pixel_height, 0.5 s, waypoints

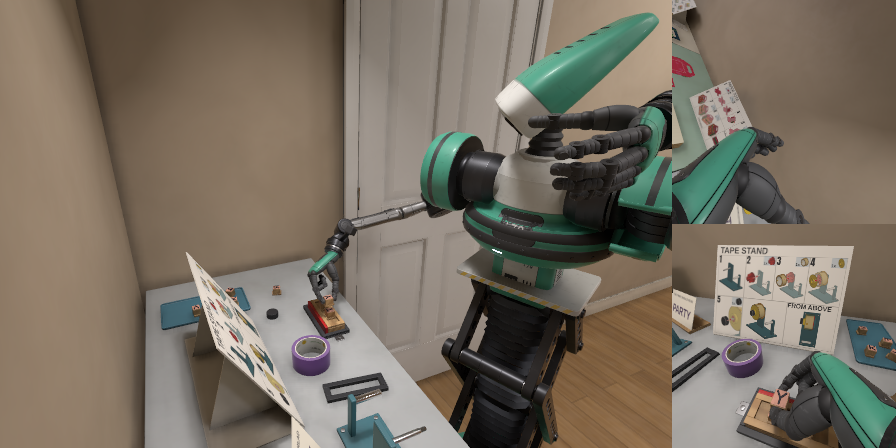R -29 633 993, 22 82 -53, -92 0 -39, 9, tips 17 29 124, 16 63 125, 7 45 63, -10 43 56, -22 42 51. L 246 84 463, -98 9 20, 18 -19 97, 96, tips 15 12 123, 21 -106 124, 4 -106 125, -13 -107 122, -28 -104 102. Base. Camera 718, 0 38 93, 100 1 0

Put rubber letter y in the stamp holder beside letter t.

R329300083500499501491t502516495i502484495r500499500l500500500 L550138634 B500500500
